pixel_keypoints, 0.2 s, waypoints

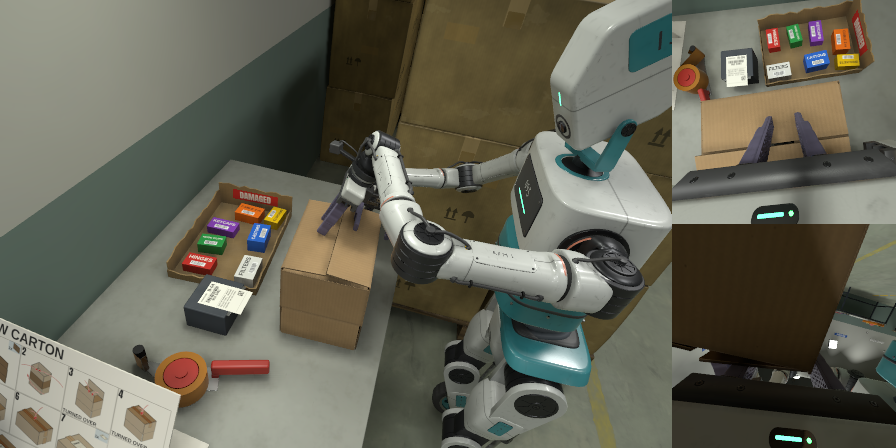R 91 13 1059, -19 61 -77, 96 28 -1, 70. L -27 -1 1057, -49 63 60, 18 -60 78, 40. Base. Camera 911, 10 -78 -62

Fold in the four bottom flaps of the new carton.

R535464501521499499540505496 L512451502490487505485511499 B500500500
